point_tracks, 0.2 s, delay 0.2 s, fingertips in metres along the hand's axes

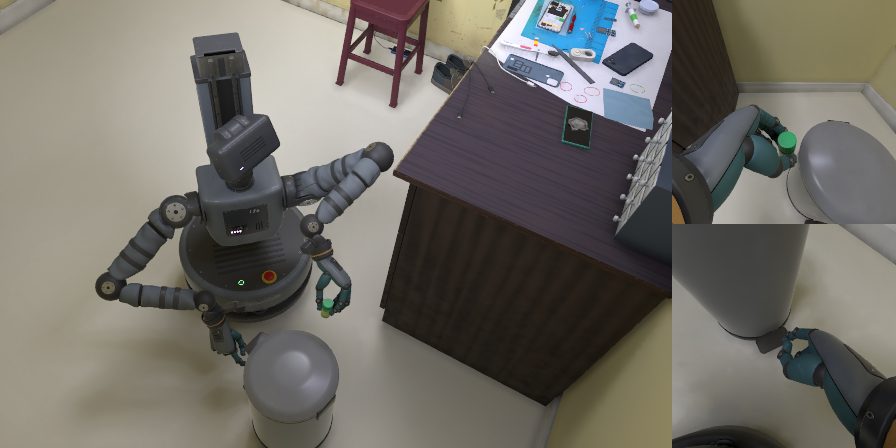R -290 370 1731, 35 27 89, 1 96 -29, 0, tips 33 78 95, 29 110 121, 5 40 64, -10 37 59, -22 37 54. L -21 221 1473, -28 92 26, -94 -31 10, 18, tips 16 -28 125, 21 -60 125, 4 -61 125, -12 -55 122, -28 -57 110. Camera 1774, 5 -59 -80
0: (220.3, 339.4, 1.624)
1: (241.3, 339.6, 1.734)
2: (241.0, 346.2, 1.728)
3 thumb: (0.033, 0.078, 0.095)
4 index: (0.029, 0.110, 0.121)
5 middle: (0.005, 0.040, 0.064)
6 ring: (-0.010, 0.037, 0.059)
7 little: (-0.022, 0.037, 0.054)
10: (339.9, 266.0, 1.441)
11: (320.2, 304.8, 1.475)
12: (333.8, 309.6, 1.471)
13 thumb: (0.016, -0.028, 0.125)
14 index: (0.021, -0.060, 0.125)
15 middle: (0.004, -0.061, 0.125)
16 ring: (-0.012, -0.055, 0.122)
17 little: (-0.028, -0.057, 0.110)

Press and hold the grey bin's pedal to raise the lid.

0: (221.0, 342.5, 1.642)
1: (241.7, 342.5, 1.752)
2: (241.4, 349.0, 1.746)
6 ring: (-0.010, 0.038, 0.059)
10: (339.3, 270.5, 1.458)
11: (322.5, 309.7, 1.491)
12: (330.7, 312.5, 1.489)
13 thumb: (0.017, -0.044, 0.120)
14 index: (0.021, -0.050, 0.122)
15 middle: (0.004, -0.055, 0.123)
